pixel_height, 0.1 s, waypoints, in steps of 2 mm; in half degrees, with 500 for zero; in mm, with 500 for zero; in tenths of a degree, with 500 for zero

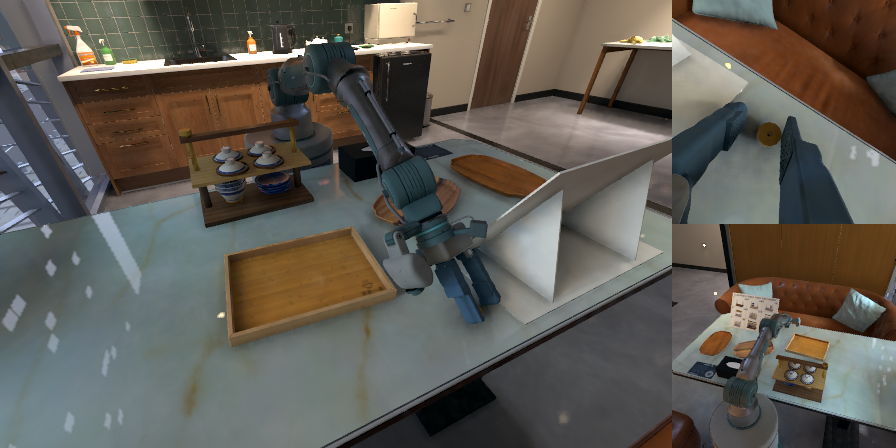R 218 427 342, 40 70 -59, -77 -10 -63, 45. Base. Camera 1187, -2 56 83, 100 3 0

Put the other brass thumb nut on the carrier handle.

R473314380500500501501 B500499500
